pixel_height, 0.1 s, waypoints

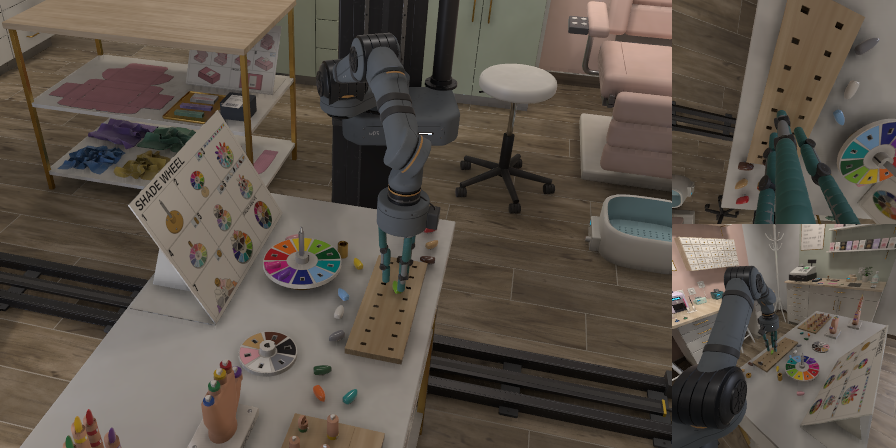R 138 928 1152, 0 100 0, -71 0 -71, 32. Base. Camera 985, 1 57 82, 100 -1 0

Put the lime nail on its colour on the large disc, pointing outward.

R397279053500500500500 B500500500
